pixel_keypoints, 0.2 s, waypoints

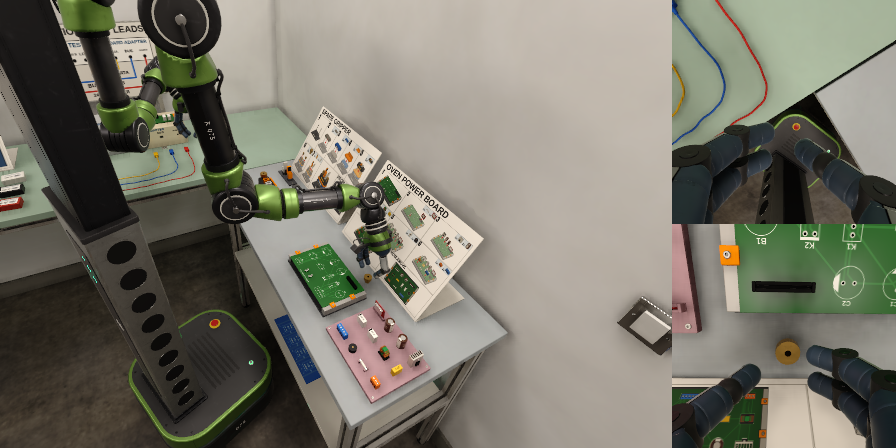R 104 131 1065, -9 74 67, -58 -59 57, 35, tips 0 -27 146, 12 26 147, -12 25 147. L -555 -347 1371, -7 76 64, 99 15 -8, 16, tips 0 17 146, 12 -16 147, -12 -16 147. Base. Camera 847, 7 -76 -64

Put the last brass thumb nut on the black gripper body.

R541522501539572503529557499t500500500i500500500m500500500 L349318500359365500353363500t500500500i500500500m500500500 B500500500
